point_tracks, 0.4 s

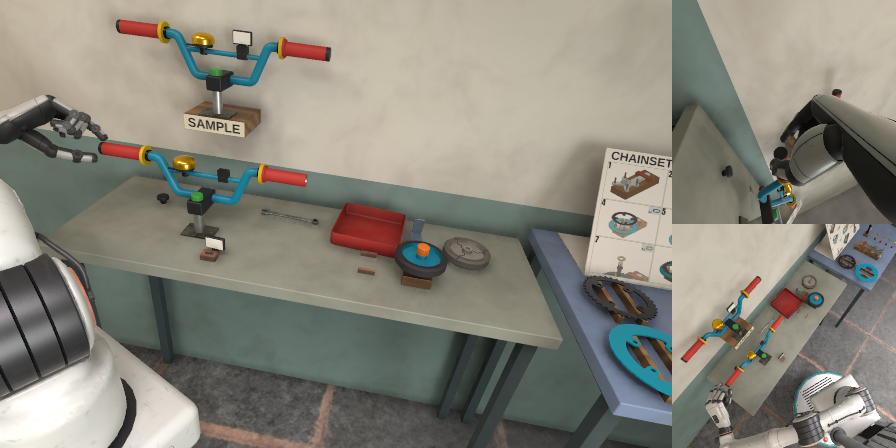R -589 -191 986, 76 37 53, 18 -91 38, 21, tips 21 37 176, 21 97 178, 9 61 105, -14 58 92, -31 56 84. Base. Camera 1377, 10 -85 -52
0: (36.2, 119.4, 0.922)
1: (89.6, 151.4, 0.978)
2: (96.4, 137.5, 0.994)
3: (0.021, 0.037, 0.176)
4: (0.021, 0.097, 0.178)
5: (0.009, 0.061, 0.105)
6: (-0.014, 0.058, 0.092)
7: (-0.031, 0.056, 0.084)
base: (0.000, 0.000, 0.000)

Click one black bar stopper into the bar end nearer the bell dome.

0: (41.8, 120.0, 0.922)
1: (95.3, 151.2, 0.978)
2: (101.2, 138.9, 0.992)
3: (0.021, 0.041, 0.176)
4: (0.021, 0.093, 0.178)
6: (-0.014, 0.057, 0.093)
7: (-0.030, 0.055, 0.084)
